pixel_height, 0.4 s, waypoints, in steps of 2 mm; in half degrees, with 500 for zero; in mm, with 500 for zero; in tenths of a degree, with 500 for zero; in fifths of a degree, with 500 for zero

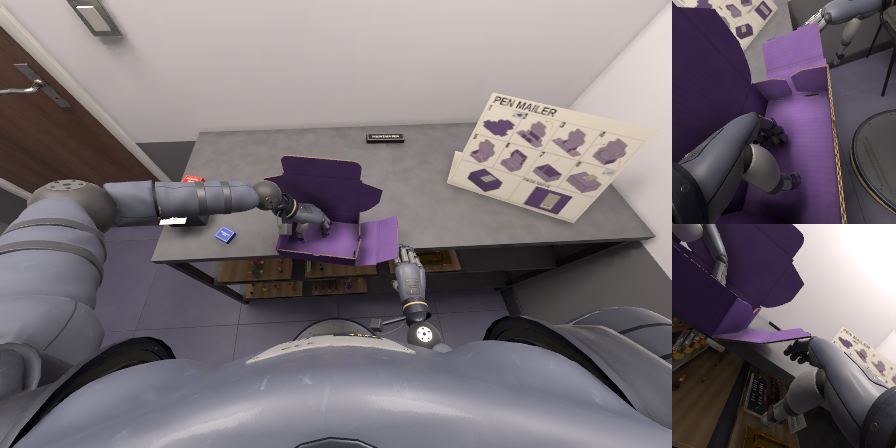R 177 653 226, -1 79 61, -1 -61 79, 95, tips 15 -8 124, 21 102 125, 3 102 126, -13 102 122, -28 102 104. L -71 636 318, -1 98 -19, -93 -9 -37, 54, tips 15 -13 125, 21 -81 125, 4 -84 126, -13 -82 122, -27 -83 110. Base. Head -3 60. Camera 1460, 0 87 50, 100 0 0

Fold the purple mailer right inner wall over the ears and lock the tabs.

R387271419492509500494t500506501i500494502m500499500r500498500l500498501 L311238406497500503499t499499500i500500500m499500502r500499500l500500500 B500500500 E500500
